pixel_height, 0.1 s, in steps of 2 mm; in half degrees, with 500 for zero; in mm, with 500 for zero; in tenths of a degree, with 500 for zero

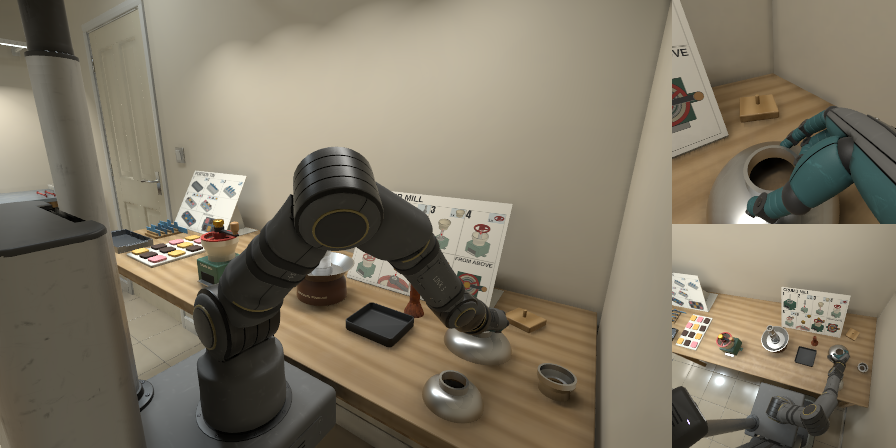R 302 394 631, 4 72 69, 100 0 -6, 37, tips 13 4 105, 13 72 106, 5 37 62. Base. Camera 1301, 0 26 97, 100 1 0

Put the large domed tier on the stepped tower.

R479326453500500500496t500502500i500495500m500500500
